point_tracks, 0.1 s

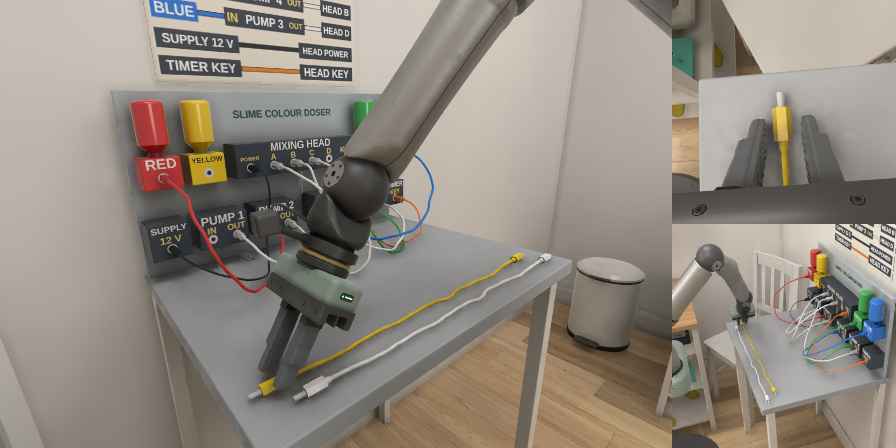R -65 162 395, -39 92 -8, -61 -20 77, 25. Camera 287, -4 -96 -28
0: (319.4, 268.2, 0.405)
1: (287.1, 378.7, 0.378)
2: (267.2, 357.9, 0.413)

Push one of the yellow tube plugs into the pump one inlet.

0: (317.3, 274.3, 0.403)
1: (284.6, 385.6, 0.377)
2: (264.9, 364.1, 0.411)
